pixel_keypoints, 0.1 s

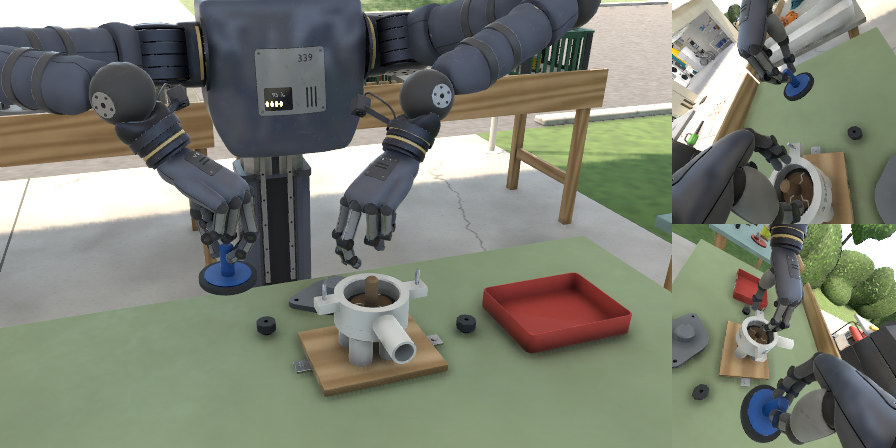R -139 32 804, 0 91 42, 98 9 -19, 9, tips 16 34 124, 24 59 125, 6 57 126, -10 43 56, -22 42 51. L 40 34 875, 0 91 42, 67 -31 67, 45, tips 15 -17 125, 23 -77 126, 6 -76 125, -10 -40 66, -21 -39 59. Base. Camera 558, 0 -91 -42

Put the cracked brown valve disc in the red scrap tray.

R383401500383534499398537501t500515495i499493497m500491496r500499501l500500500 L536426479550537482518564478t500500500i500500500m500499500r500500500l500500500 B500500500
